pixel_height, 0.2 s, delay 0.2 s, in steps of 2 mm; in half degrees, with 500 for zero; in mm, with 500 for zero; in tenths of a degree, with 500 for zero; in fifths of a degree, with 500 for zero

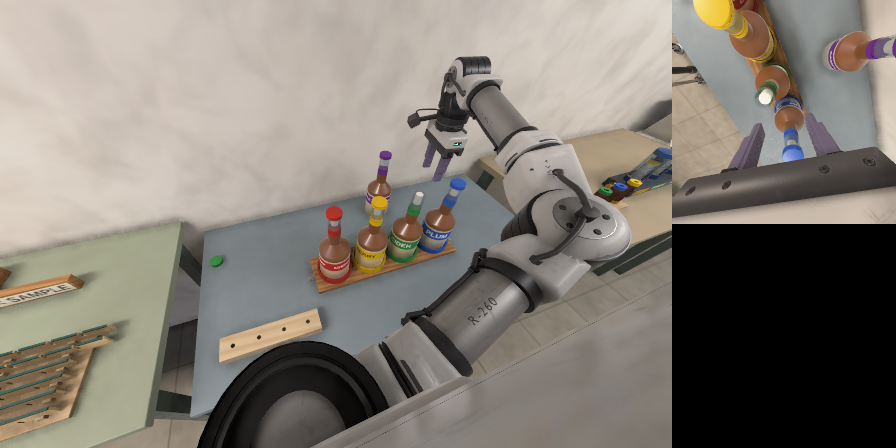R 267 361 528, 0 100 0, -14 0 99, 57. Base. Head -20 48. Camera 1452, 0 74 67, 100 0 0

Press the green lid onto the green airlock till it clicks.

R394171545500500501500 B500500500 E501500
